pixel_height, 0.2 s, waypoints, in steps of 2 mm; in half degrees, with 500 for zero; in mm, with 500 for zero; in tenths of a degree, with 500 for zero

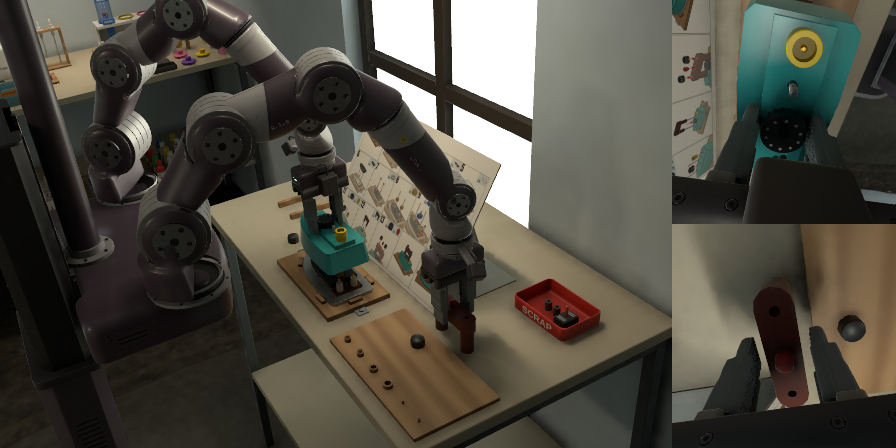R 126 780 1007, 0 100 0, -89 0 -46, 44. L -91 703 1210, 0 100 0, -89 0 -46, 42. Base. Camera 1664, -5 51 86, 100 10 0

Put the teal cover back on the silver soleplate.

R453308442 L325234465500500500490 B500500500
